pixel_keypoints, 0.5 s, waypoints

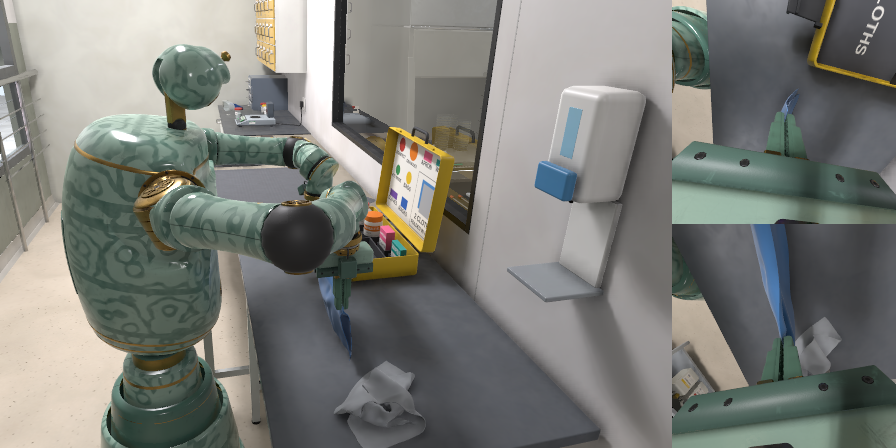R 11 157 981, -2 93 38, 97 -8 24, 3. L -44 66 1201, -3 92 38, 97 -7 24, 2. Base. Camera 663, 3 -92 -38

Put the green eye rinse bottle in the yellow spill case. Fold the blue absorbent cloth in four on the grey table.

R507527496501609497509608495 L482464496485532496479533497 B500500500
